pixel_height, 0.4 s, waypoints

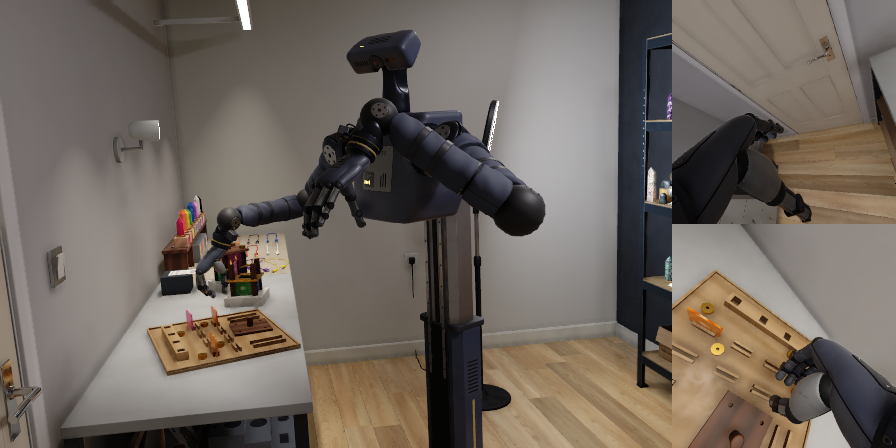R -389 480 1847, 20 97 11, -92 23 -33, 20, tips 15 27 125, 21 62 125, 4 62 125, -13 68 122, -28 70 110. L -13 189 1163, 0 100 0, 84 0 54, 96, tips 15 12 123, 21 -106 124, 4 -106 125, -13 -107 122, -28 -104 102. Base. Camera 625, -1 16 99, 100 6 0

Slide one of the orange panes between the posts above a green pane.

R209320102499487502499t500500500i500499500m500500500r500500500l500500500 L334225436500500500500 B500500500
